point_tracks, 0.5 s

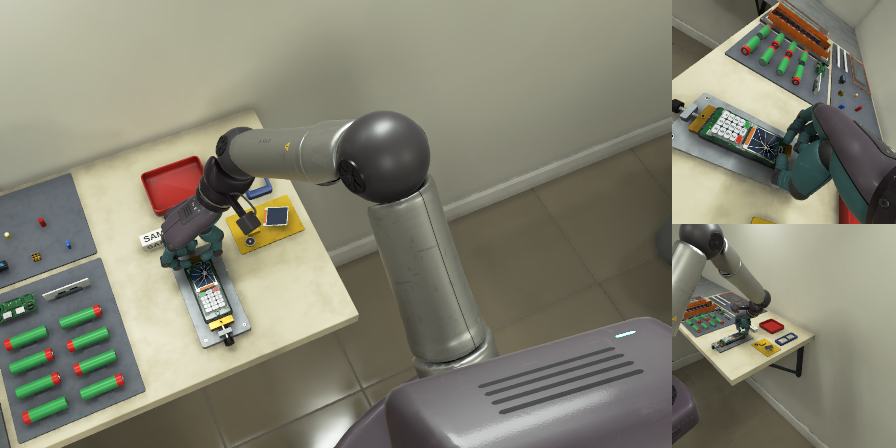R -233 66 1182, 2 61 79, -93 31 -21, 7, tips 17 31 106, 18 63 108, 7 43 74, -10 40 66, -21 39 59. Base. Camera 1089, 3 -50 -87
0: (181.8, 218.2, 1.086)
1: (203.5, 259.6, 1.185)
2: (187.9, 264.8, 1.179)
3: (0.017, 0.031, 0.106)
4: (0.018, 0.063, 0.108)
5: (0.007, 0.043, 0.074)
6: (-0.010, 0.040, 0.066)
7: (-0.021, 0.039, 0.059)
base: (0.000, 0.000, 0.000)

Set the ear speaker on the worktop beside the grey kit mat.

0: (182.2, 219.6, 1.091)
1: (202.3, 261.1, 1.188)
2: (189.7, 265.4, 1.184)
3: (0.017, 0.034, 0.107)
4: (0.018, 0.059, 0.108)
5: (0.007, 0.043, 0.073)
6: (-0.010, 0.041, 0.065)
7: (-0.021, 0.040, 0.059)
